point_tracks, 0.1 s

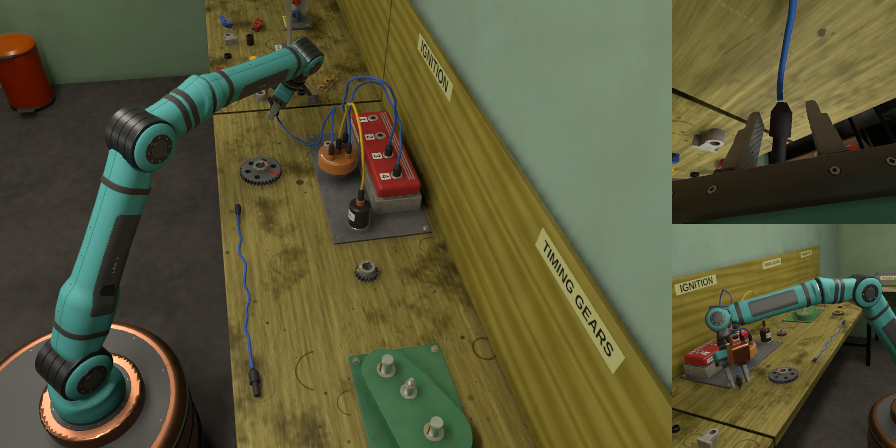R -187 -344 1720, -46 52 72, -30 67 -68, 46. Camera 1884, 3 -71 -71
0: (289.5, 82.3, 1.634)
1: (277.7, 104.2, 1.742)
2: (269.7, 115.8, 1.698)

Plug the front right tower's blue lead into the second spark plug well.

0: (290.6, 82.7, 1.634)
1: (277.8, 104.2, 1.742)
2: (269.9, 115.8, 1.697)
